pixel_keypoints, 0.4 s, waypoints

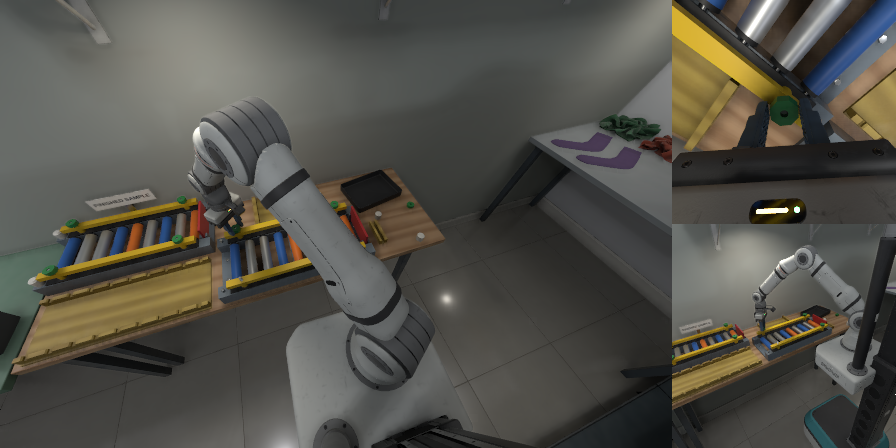R -350 13 795, 0 61 79, -44 71 -55, 33. Base. Camera 740, 0 -61 -79

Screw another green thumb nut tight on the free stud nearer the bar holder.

R386469499404494504394515494 B500500500
